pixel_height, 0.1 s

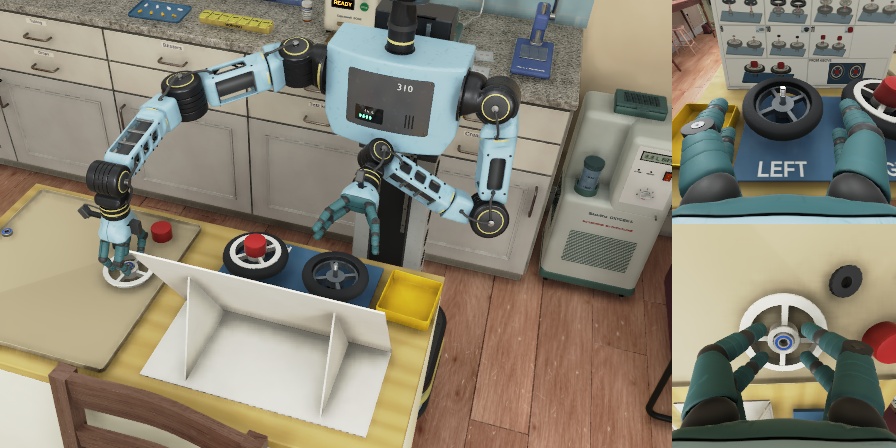R -416 1071 1128, 0 100 0, 32 0 95, 35, tips 19 -25 131, 19 26 131, -19 27 131, -19 -26 131. L 63 1003 1146, -30 38 -88, -95 0 32, 112, tips 19 66 131, 19 -66 131, -19 -66 131, -19 66 131. Base. Camera 1112, 3 64 76, 100 -4 0

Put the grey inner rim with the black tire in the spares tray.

R123252063500500500501t501499500i500501500m500500500r500500500 L346237109i500500500m500500500r500499500 B500500500
